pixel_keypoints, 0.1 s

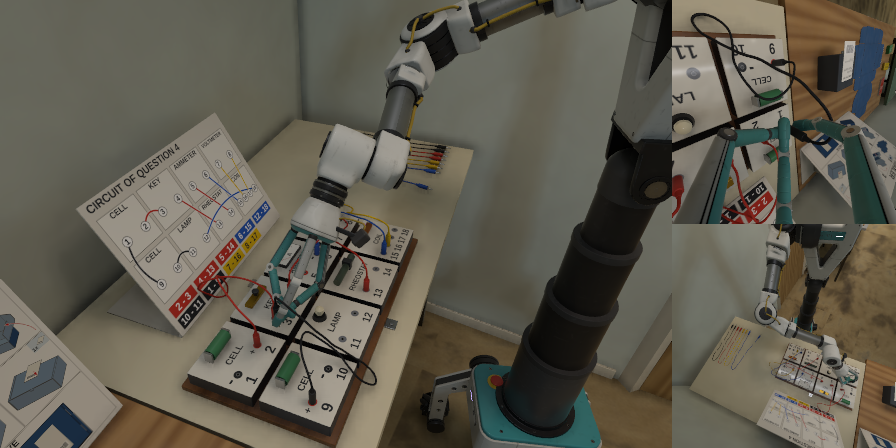R -94 153 759, -37 93 -1, -74 -30 -60, 14, tips 0 0 197, 16 11 199, 18 -11 179. Base. Camera 711, 0 -80 -60

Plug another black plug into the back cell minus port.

R479530507460634498450631514t500507497i486490495m500500500 B500500500
